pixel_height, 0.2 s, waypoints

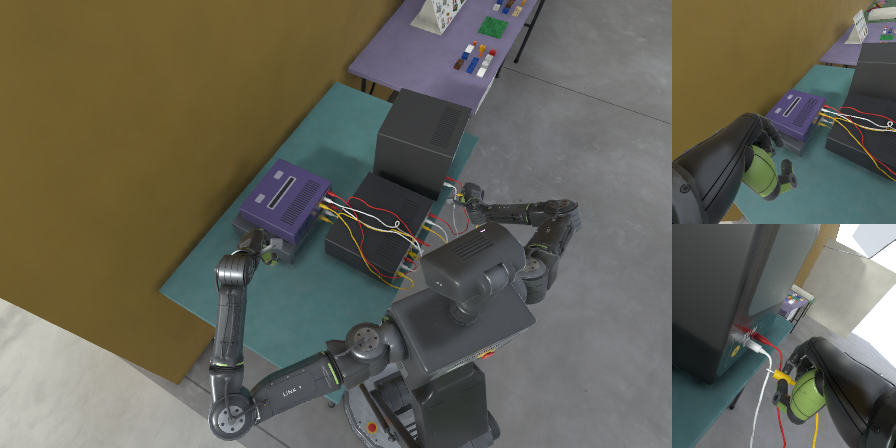R 508 1361 939, -7 92 39, 33 -35 88, 0, tips 19 35 106, 19 56 107, 7 45 62, -10 43 56, -22 42 51. L -171 973 491, 39 91 16, 38 0 -92, 11, tips 18 -29 106, 17 -65 107, 6 -43 74, -10 -40 66, -21 -39 60. Base. Camera 1391, 0 86 51, 100 0 0

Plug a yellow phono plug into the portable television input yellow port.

R458194031500500500499t501516491i504484489m500500500r500500500l501499501 L273250419500500500501t500500500i500500500m500500500r500500499l500500500 B500500500
